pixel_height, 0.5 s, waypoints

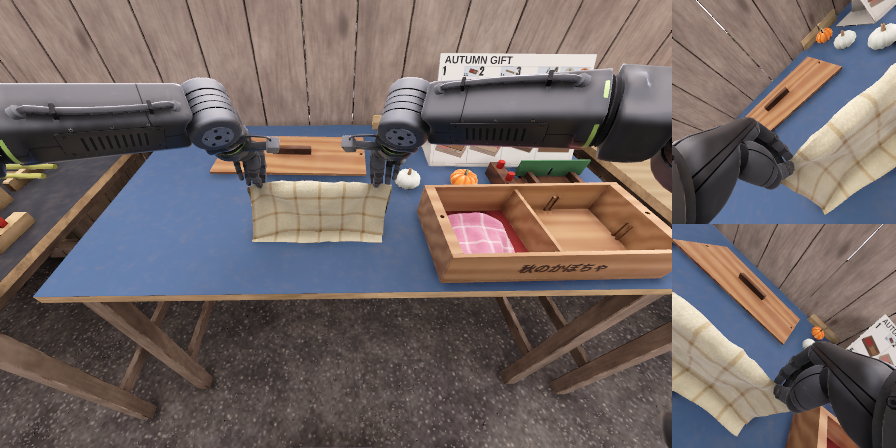R 83 344 447, 0 100 -6, 1 6 100, 0, tips 14 38 102, 18 50 105, 4 50 104, -11 45 102, -24 47 92. L -156 345 447, 0 100 -5, -1 -5 -100, 0, tips 14 -38 102, 17 -49 105, 3 -48 103, -10 -45 102, -24 -47 92. Base. Head 0 46. Camera 482, 0 72 69, 100 0 0

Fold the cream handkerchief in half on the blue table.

R372182108502501500501t501509496i500491497m500499499r500502500l500501500 L264183106502500500500t501491496i500509497m500500500r500499500l500499500 B500500500
